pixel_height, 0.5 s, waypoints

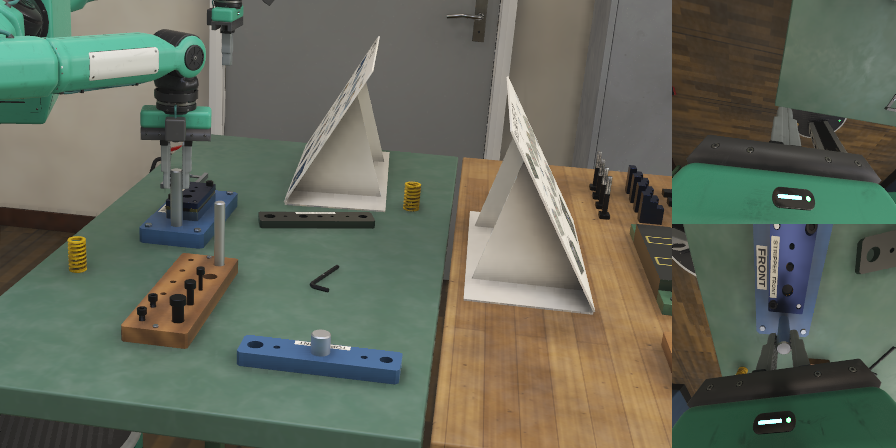R -238 479 1515, 0 100 0, 99 0 11, 19. L -229 400 2200, 0 100 0, -14 0 -99, 0. Base. Camera 582, 2 34 94, 100 -5 0

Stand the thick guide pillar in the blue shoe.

R175179104500501500515 L226059182500499500500 B500500500
